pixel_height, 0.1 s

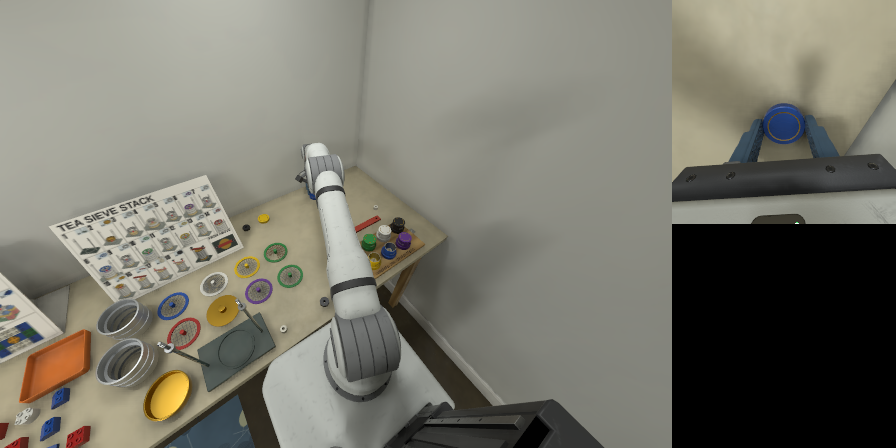R -104 720 836, 0 100 0, -86 0 50, 50. Base. Head -33 48. Camera 735, 0 75 66, 100 0 0

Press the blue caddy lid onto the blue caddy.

R314193015500500500488 B500500500
